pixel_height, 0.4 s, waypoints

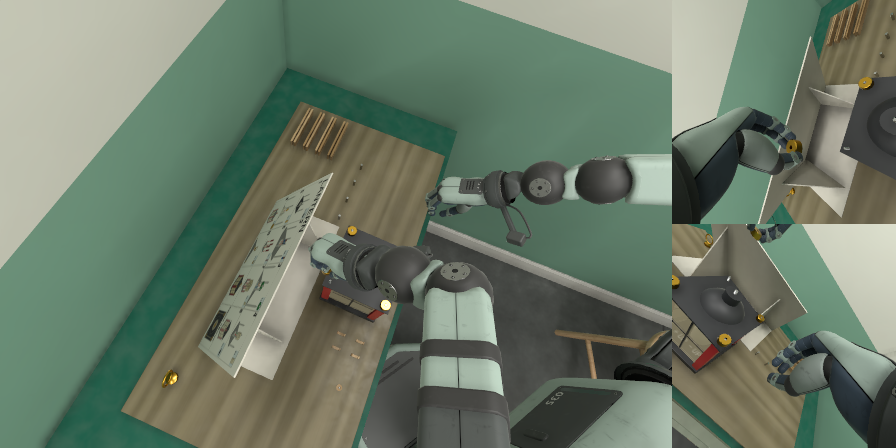R 263 607 287, -7 100 2, -95 -8 32, 8, tips 12 29 104, 19 50 105, 5 50 105, -8 34 55. L 33 571 154, -15 98 -14, 68 0 -73, 14, tips 13 -25 105, 20 -52 106, 5 -51 105, -8 -36 47. Base. Camera 880, 8 92 38, 100 -8 0

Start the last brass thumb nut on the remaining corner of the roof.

R437210272500498499501t500500500i500500500m500501501r500500499 L331274230501473500486t501486496i499508498m500507497r500500500 B500500500
